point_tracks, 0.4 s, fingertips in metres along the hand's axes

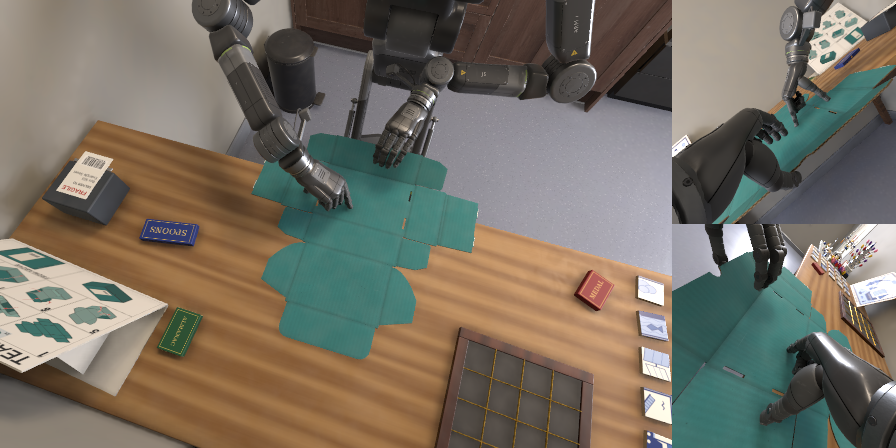R -17 -65 860, -1 41 91, 94 32 -14, 71, tips 16 -13 123, 14 103 124, 6 43 74, -10 40 66, -21 39 60. L 121 -172 872, -30 75 59, 46 -43 78, 60, tips 15 -7 124, 21 -82 126, 4 -82 125, -12 -83 122, -28 -85 109. Base. Camera 1590, 1 -41 -91
0: (327.5, 169.9, 0.751)
1: (310.9, 191.1, 0.866)
2: (345.3, 202.5, 0.854)
3 thumb: (0.016, -0.013, 0.123)
4 index: (0.014, 0.103, 0.124)
5 middle: (0.006, 0.043, 0.074)
6 ring: (-0.010, 0.040, 0.066)
7 little: (-0.021, 0.039, 0.060)
10: (403.0, 109.6, 0.800)
11: (388.4, 150.2, 0.902)
12: (377.3, 159.2, 0.841)
13 thumb: (0.015, -0.007, 0.124)
14 index: (0.021, -0.082, 0.126)
15 middle: (0.004, -0.082, 0.125)
16 ring: (-0.012, -0.083, 0.122)
17 little: (-0.028, -0.085, 0.109)
base: (0.000, 0.000, 0.000)

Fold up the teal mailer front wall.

0: (327.9, 172.0, 0.761)
1: (313.5, 193.0, 0.875)
2: (341.9, 202.6, 0.866)
3 thumb: (0.014, -0.008, 0.124)
4 index: (0.016, 0.105, 0.125)
5 middle: (0.006, 0.043, 0.075)
10: (394.1, 122.0, 0.736)
11: (386.7, 154.7, 0.855)
12: (374.3, 175.5, 0.801)
13 thumb: (0.015, -0.005, 0.125)
14 index: (0.021, -0.089, 0.126)
15 middle: (0.004, -0.089, 0.125)
16 ring: (-0.012, -0.090, 0.122)
17 little: (-0.028, -0.090, 0.108)
